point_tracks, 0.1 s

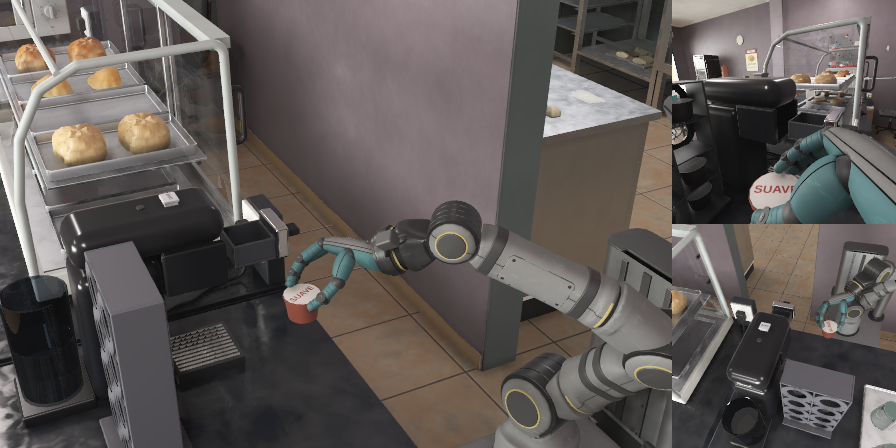R -43 89 1082, -68 74 1, -55 -51 66, 40, tips 13 11 105, 18 61 105, 3 66 106. Camera 781, -1 -88 -48
0: (363.5, 223.1, 1.080)
1: (314.1, 302.9, 1.062)
2: (290.6, 277.2, 1.102)
3: (0.013, 0.011, 0.105)
4: (0.018, 0.061, 0.105)
5: (0.003, 0.066, 0.106)

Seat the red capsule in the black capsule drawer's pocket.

0: (349.9, 190.6, 1.089)
1: (297.5, 265.9, 1.076)
2: (280.7, 248.0, 1.105)
3: (0.013, 0.019, 0.104)
4: (0.018, 0.059, 0.105)
5: (0.003, 0.061, 0.105)
